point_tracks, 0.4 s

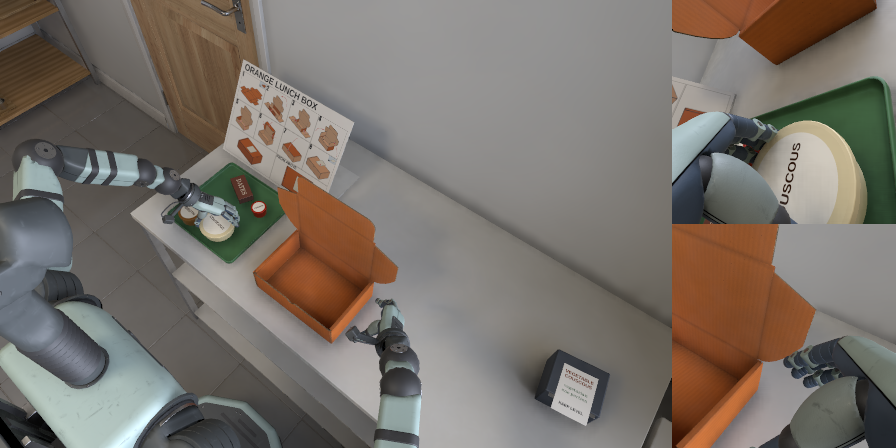R 70 206 1036, -48 20 85, 55 -69 48, 81, tips 12 -10 103, 18 89 104, 4 90 105, -11 90 102. L -333 0 1363, 0 58 82, -100 3 -2, 81, tips 14 16 100, 18 -92 103, 3 -90 105, -11 -87 102. Base. Camera 1166, 0 -57 -82
0: (401.4, 317.1, 0.934)
1: (355.3, 337.9, 1.012)
2: (379.7, 301.3, 1.060)
3: (0.012, -0.010, 0.103)
4: (0.018, 0.089, 0.104)
5: (0.004, 0.090, 0.105)
6: (-0.011, 0.090, 0.102)
10: (208.0, 196.4, 1.266)
11: (199.1, 223.5, 1.362)
12: (235.0, 222.3, 1.365)
13: (0.014, 0.016, 0.100)
14: (0.018, -0.092, 0.103)
15: (0.003, -0.090, 0.105)
16: (-0.011, -0.087, 0.102)
base: (0.000, 0.000, 0.000)

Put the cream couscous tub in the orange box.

0: (401.1, 317.5, 0.933)
1: (355.0, 338.3, 1.011)
2: (379.4, 301.5, 1.059)
5: (0.004, 0.089, 0.105)
10: (216.7, 190.6, 1.193)
11: (207.0, 219.6, 1.289)
12: (244.4, 218.3, 1.292)
13: (0.011, 0.008, 0.102)
14: (0.017, -0.080, 0.107)
15: (0.003, -0.084, 0.106)
16: (-0.010, -0.084, 0.102)
